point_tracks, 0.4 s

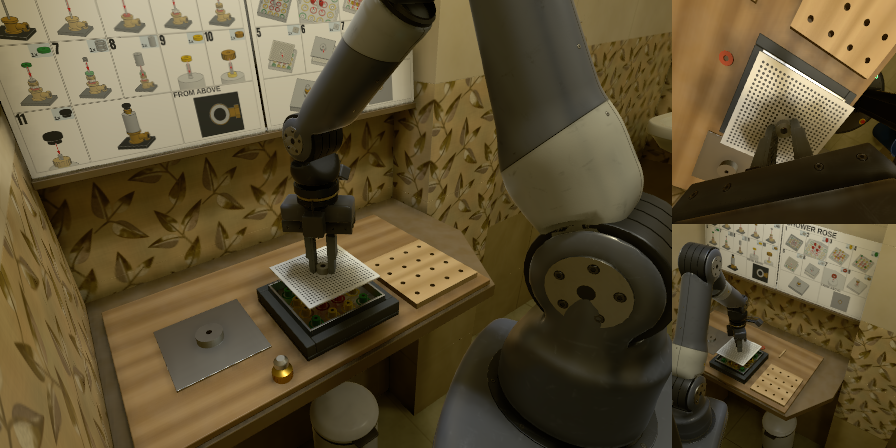R -22 69 695, 5 88 47, 98 3 -18, 21. Base. Camera 492, -5 -88 -47
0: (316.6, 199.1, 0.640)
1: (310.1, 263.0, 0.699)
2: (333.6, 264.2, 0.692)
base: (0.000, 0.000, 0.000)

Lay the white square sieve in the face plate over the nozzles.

0: (317.8, 209.7, 0.647)
1: (313.3, 272.1, 0.706)
2: (332.3, 273.2, 0.700)
